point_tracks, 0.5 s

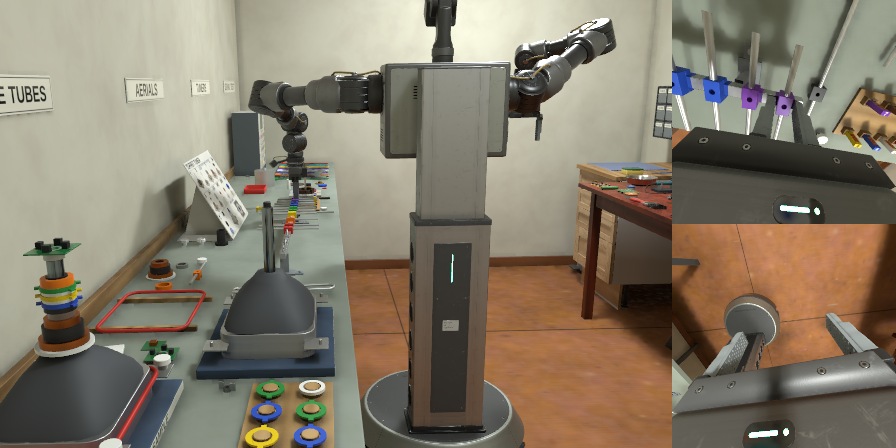R 672 -312 2165, 2 97 23, 99 -5 12, 110. L -154 -106 2316, 1 97 23, -3 -23 97, 25. Base. Camera 516, -2 -97 -23
0: (522.2, 103.1, 2.137)
1: (503.3, 137.5, 2.157)
2: (537.6, 136.3, 2.172)
10: (294.3, 164.8, 2.288)
11: (295.5, 194.6, 2.337)
12: (295.0, 196.8, 2.294)
base: (0.000, 0.000, 0.000)

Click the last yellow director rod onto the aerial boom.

0: (522.2, 103.1, 2.137)
1: (503.2, 137.5, 2.157)
2: (537.5, 136.4, 2.172)
10: (291.5, 157.0, 2.291)
11: (292.9, 186.9, 2.340)
12: (292.0, 188.9, 2.297)
